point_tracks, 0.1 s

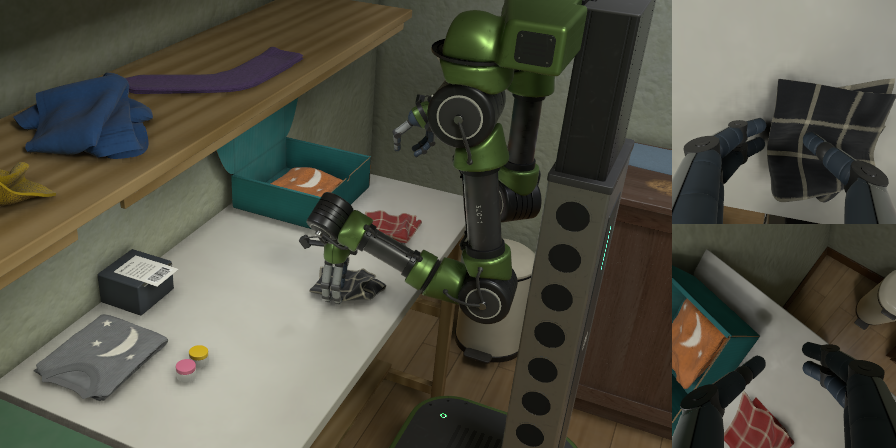R 196 -207 2222, -35 67 65, 91 9 40, 40, tips 0 -29 145, 12 28 147, -12 28 147. L 2 145 1808, -3 87 49, 28 -47 84, 40, tips 0 30 145, 12 -28 147, -12 -28 147. Base. Camera 1040, 3 -87 -49
0: (425.6, 113.6, 2.144)
1: (397.1, 145.4, 2.210)
2: (416.3, 148.3, 2.234)
3: (0.000, -0.029, 0.145)
4: (0.012, 0.028, 0.147)
5: (-0.012, 0.028, 0.147)
10: (337.5, 242.1, 1.749)
11: (339.5, 281.4, 1.833)
12: (331.9, 296.0, 1.782)
13: (0.000, 0.030, 0.145)
14: (0.012, -0.028, 0.147)
15: (-0.012, -0.028, 0.147)
base: (0.000, 0.000, 0.000)

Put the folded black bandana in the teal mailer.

0: (425.4, 113.4, 2.144)
1: (397.0, 145.3, 2.210)
2: (416.3, 148.2, 2.234)
3: (0.000, -0.028, 0.145)
5: (-0.012, 0.027, 0.147)
10: (337.7, 243.3, 1.750)
11: (339.7, 282.4, 1.835)
12: (332.0, 297.2, 1.783)
